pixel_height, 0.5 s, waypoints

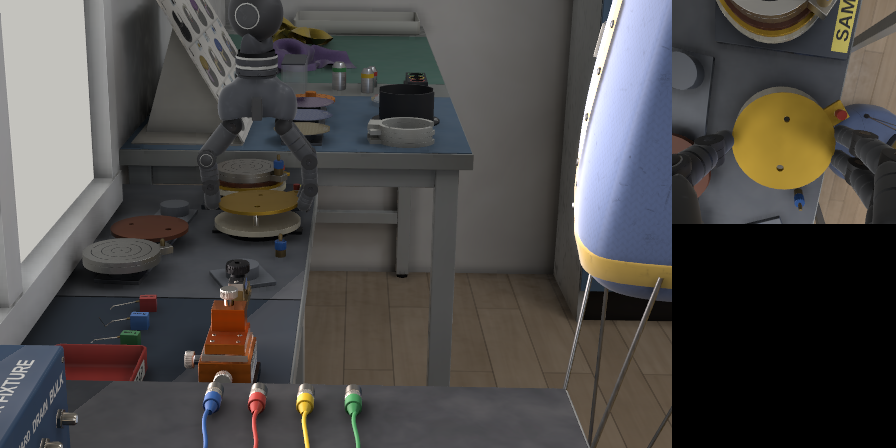R -108 456 1569, 1 100 0, 100 -1 5, 110, tips 0 -68 177, 15 64 178, -15 65 178. Camera 512, 0 30 95, 100 -1 0

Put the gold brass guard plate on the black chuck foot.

R258195054501501500485t500524500i500482500m500480500
